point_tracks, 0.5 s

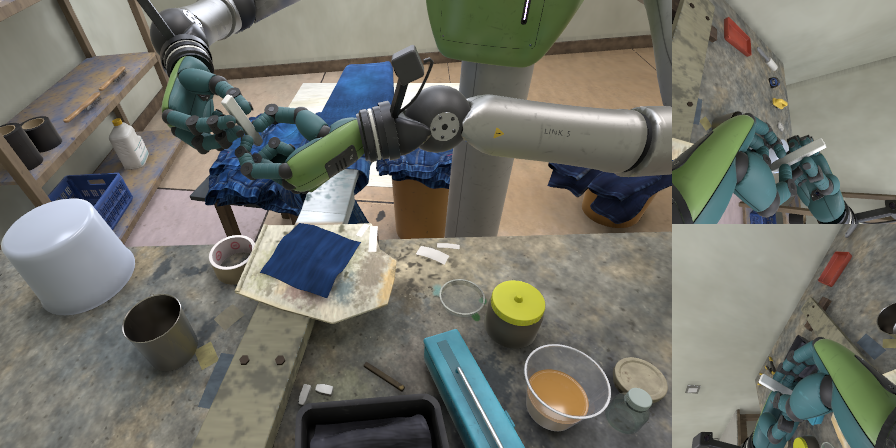R -113 -120 468, 84 31 -45, -46 86 -25, 11, tips 15 34 125, 24 59 125, 7 60 125, -10 40 66, -21 39 60. L -106 -107 492, -88 -38 30, 45 -86 23, 2, tips 17 -34 106, 18 -57 108, 7 -45 63, -10 -43 56, -22 -42 51. Camera 1393, -11 -73 -68
0: (163.8, 96.0, 0.522)
1: (241.1, 104.4, 0.472)
2: (226.8, 126.3, 0.464)
3: (0.015, 0.034, 0.125)
4: (0.024, 0.059, 0.125)
5: (0.007, 0.060, 0.125)
6: (-0.010, 0.040, 0.066)
7: (-0.021, 0.039, 0.060)
10: (334.0, 166.6, 0.457)
11: (249.2, 123.9, 0.495)
12: (239.6, 139.5, 0.490)
13: (0.017, -0.034, 0.106)
14: (0.018, -0.057, 0.108)
15: (0.007, -0.045, 0.063)
16: (-0.010, -0.043, 0.056)
17: (-0.022, -0.042, 0.051)

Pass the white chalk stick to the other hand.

0: (163.8, 96.0, 0.522)
1: (238.7, 108.1, 0.471)
2: (229.4, 122.3, 0.466)
3: (0.017, 0.054, 0.117)
4: (0.022, 0.050, 0.121)
5: (0.006, 0.051, 0.121)
6: (-0.010, 0.040, 0.063)
7: (-0.021, 0.039, 0.057)
10: (333.9, 166.7, 0.457)
11: (248.6, 124.8, 0.495)
12: (240.0, 138.6, 0.490)
13: (0.018, -0.037, 0.104)
14: (0.019, -0.052, 0.104)
